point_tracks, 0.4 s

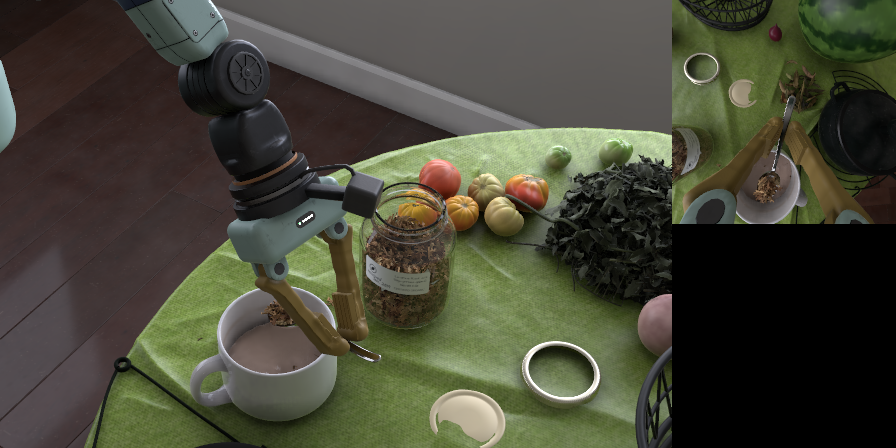R 3 88 831, 39 87 29, -71 48 -51, 5. Camera 781, -1 -72 -70
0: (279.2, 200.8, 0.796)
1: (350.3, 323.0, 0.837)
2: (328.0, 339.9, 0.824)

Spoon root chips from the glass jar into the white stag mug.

0: (253.8, 192.7, 0.819)
1: (337.1, 313.9, 0.838)
2: (319.4, 327.0, 0.828)
